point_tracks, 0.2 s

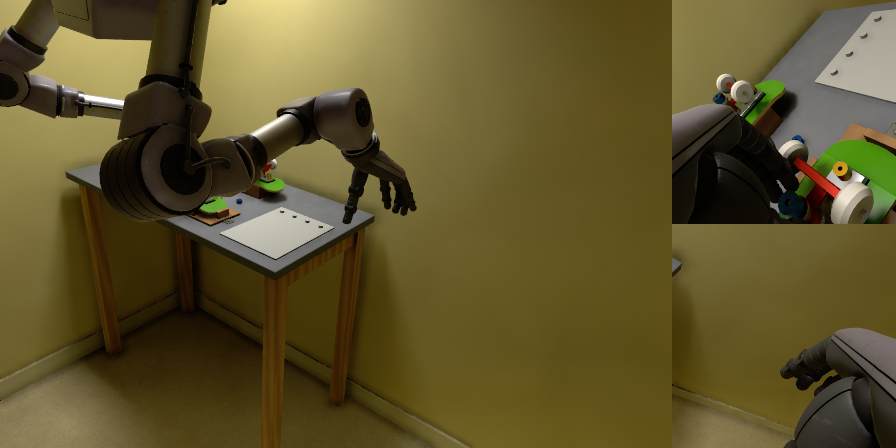R 66 -24 868, -8 90 43, 76 -22 61, 96, tips 15 -12 123, 26 105 124, 5 106 125, -16 106 122, -40 102 103. L -403 -132 1308, -9 91 41, -83 16 -53, 20, tips 14 -30 124, 22 -65 126, 5 -64 125, -11 -41 62, -27 -38 56. Base. Camera 1348, 8 -90 -43
0: (377.7, 149.2, 0.817)
1: (347.2, 216.8, 0.832)
2: (390.8, 204.6, 0.903)
3: (0.015, -0.012, 0.123)
4: (0.026, 0.105, 0.124)
5: (0.005, 0.106, 0.125)
6: (-0.016, 0.106, 0.122)
7: (-0.040, 0.102, 0.103)
10: (192.5, 135.6, 1.258)
11: (187.2, 177.7, 1.298)
12: (201.0, 176.1, 1.319)
13: (0.014, -0.030, 0.124)
14: (0.022, -0.065, 0.126)
15: (0.005, -0.064, 0.125)
16: (-0.011, -0.041, 0.062)
17: (-0.027, -0.038, 0.056)
base: (0.000, 0.000, 0.000)

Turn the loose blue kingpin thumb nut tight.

0: (378.0, 149.2, 0.817)
1: (347.4, 216.8, 0.832)
2: (391.0, 204.5, 0.903)
10: (192.8, 135.5, 1.256)
11: (190.0, 178.6, 1.291)
12: (199.8, 174.7, 1.324)
13: (0.014, -0.029, 0.125)
14: (0.022, -0.064, 0.126)
15: (0.005, -0.065, 0.124)
16: (-0.011, -0.040, 0.065)
17: (-0.027, -0.038, 0.059)
